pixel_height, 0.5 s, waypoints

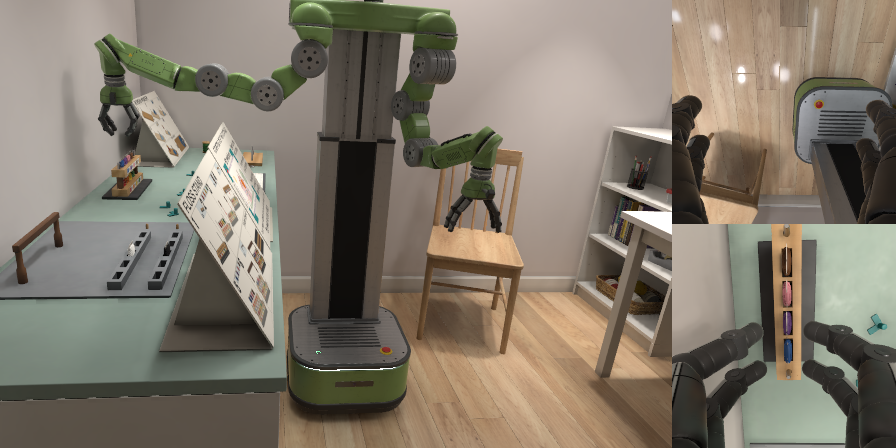R -685 291 1640, -5 98 20, 99 2 15, 31, tips 18 -24 147, 18 24 146, -18 24 147, -18 -23 147. L 441 478 1421, 0 100 0, -99 0 -12, 126, tips 18 74 147, 18 -74 147, -18 -74 147, -18 74 147. Base. Camera 502, 2 33 94, 100 -6 0

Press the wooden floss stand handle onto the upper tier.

R119129211501500500501t500499500i500500500r500499500 L472226023500500500500 B628500500
